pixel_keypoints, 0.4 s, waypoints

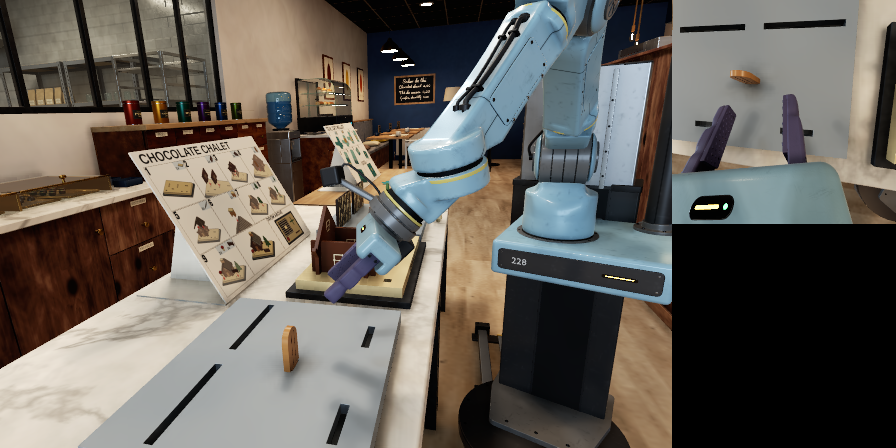R 3 62 517, -68 70 23, 5 -27 96, 52. Base. Camera 1132, -5 -96 -27

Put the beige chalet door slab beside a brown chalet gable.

R560553395477662434493618438 B500500500
